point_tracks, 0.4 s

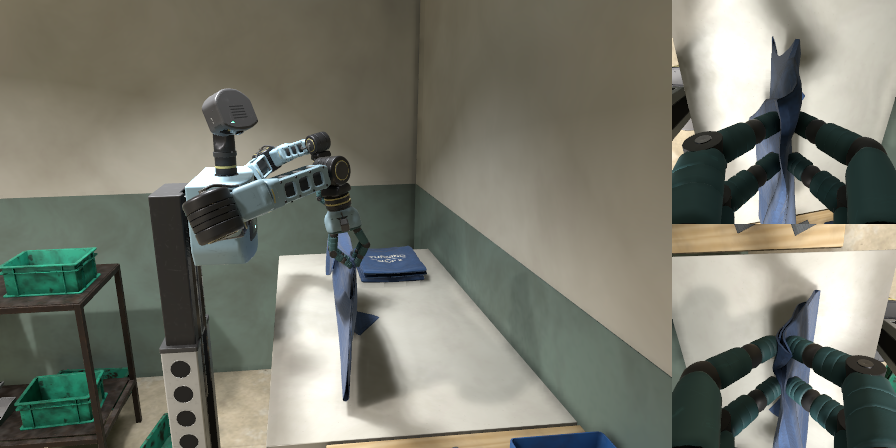R 37 87 1167, 22 94 27, -97 24 -2, 1, tips 19 -10 129, 19 7 128, -19 8 128, -19 -8 129. L -15 -70 1730, 21 94 27, 97 -23 3, 1, tips 19 10 129, 19 -7 128, -19 -8 129, -19 9 129. Base. Camera 801, -2 -96 -27
0: (339.7, 212.0, 1.134)
1: (354.8, 258.5, 1.167)
2: (346.4, 260.5, 1.167)
3: (0.019, -0.010, 0.129)
4: (0.019, 0.007, 0.128)
5: (-0.019, 0.008, 0.128)
6: (-0.019, -0.008, 0.129)
10: (323.3, 170.3, 1.698)
11: (333.7, 202.5, 1.731)
12: (328.0, 203.9, 1.730)
13: (0.019, 0.010, 0.129)
14: (0.019, -0.007, 0.128)
15: (-0.019, -0.008, 0.129)
16: (-0.019, 0.009, 0.129)
base: (0.000, 0.000, 0.000)

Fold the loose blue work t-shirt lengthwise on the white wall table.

0: (332.9, 186.4, 1.116)
1: (350.8, 233.4, 1.149)
2: (342.6, 235.8, 1.149)
3: (0.019, 0.011, 0.117)
4: (0.019, -0.022, 0.107)
5: (-0.019, -0.022, 0.108)
6: (-0.019, 0.022, 0.108)
10: (318.6, 152.9, 1.680)
11: (330.8, 185.2, 1.713)
12: (325.3, 186.8, 1.713)
13: (0.019, -0.012, 0.117)
14: (0.019, 0.023, 0.107)
15: (-0.019, 0.023, 0.107)
16: (-0.019, -0.023, 0.107)
